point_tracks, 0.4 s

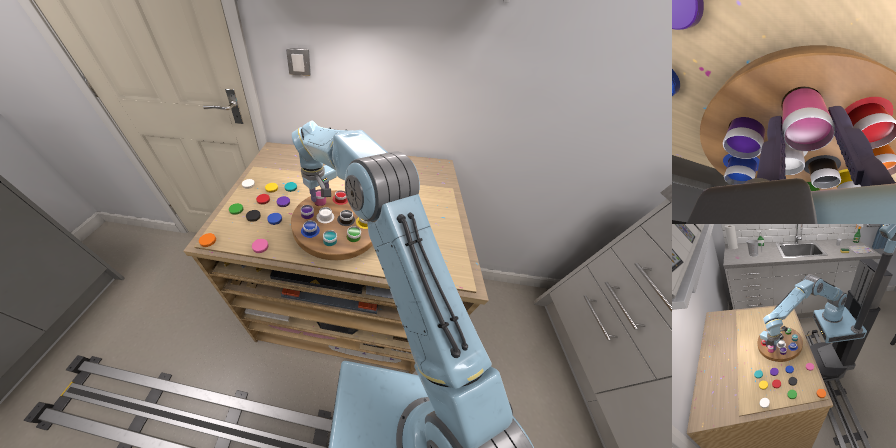R -67 -87 784, 0 69 73, 78 -46 43, 38. Base. Camera 583, 0 -69 -73
0: (311.4, 164.1, 0.697)
1: (306.7, 199.9, 0.772)
2: (321.3, 192.5, 0.797)
base: (0.000, 0.000, 0.000)

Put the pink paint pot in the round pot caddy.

0: (311.6, 168.5, 0.707)
1: (308.2, 202.8, 0.784)
2: (320.2, 196.6, 0.805)
